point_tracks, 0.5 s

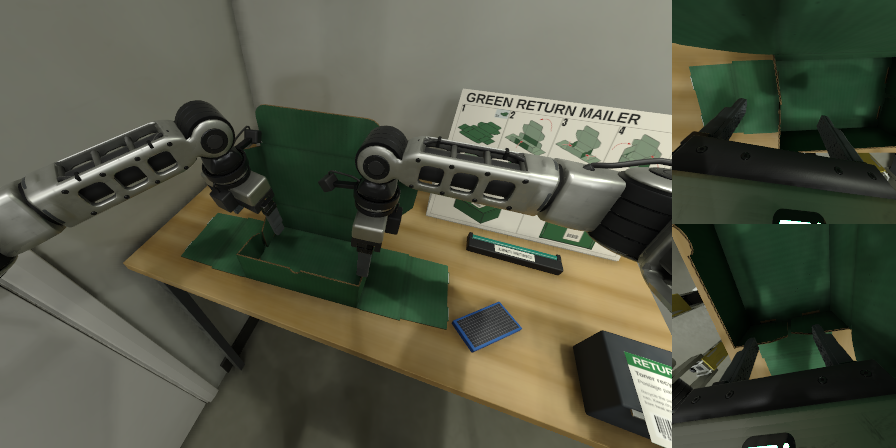R 59 54 511, -1 70 71, 27 -68 68, 76. L -159 -14 542, 10 55 83, 85 39 -35, 99. Base. Head 1 47. Camera 1349, 0 -68 -73
0: (373.5, 203.6, 0.426)
1: (361.1, 271.7, 0.479)
2: (370.6, 233.5, 0.544)
10: (231.2, 174.2, 0.442)
11: (279.1, 227.7, 0.521)
12: (234.5, 205.2, 0.563)
base: (0.000, 0.000, 0.000)
head: (0.018, 0.819)

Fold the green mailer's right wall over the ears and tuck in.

0: (373.6, 207.7, 0.435)
1: (361.5, 275.2, 0.484)
2: (370.7, 238.0, 0.551)
10: (238.0, 197.2, 0.486)
11: (283.3, 236.6, 0.576)
12: (233.8, 224.7, 0.599)
